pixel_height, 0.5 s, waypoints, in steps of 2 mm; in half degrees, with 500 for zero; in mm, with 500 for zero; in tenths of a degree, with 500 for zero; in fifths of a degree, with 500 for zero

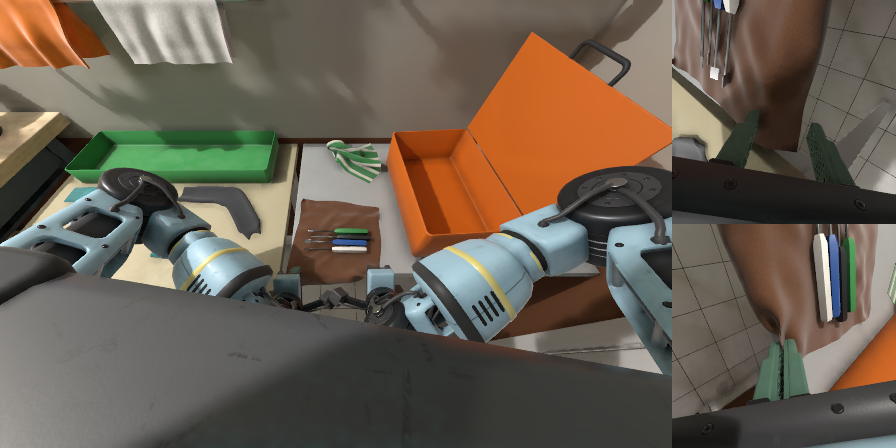R 85 516 182, 0 75 66, -2 -66 75, 3. L -95 533 175, -1 76 65, 2 65 -76, 51. Base. Head 9 57. Camera 1309, 0 84 54, 100 0 0

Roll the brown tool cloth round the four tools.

R371276396499500500497 L296283385499501501506 B500500500 E500500
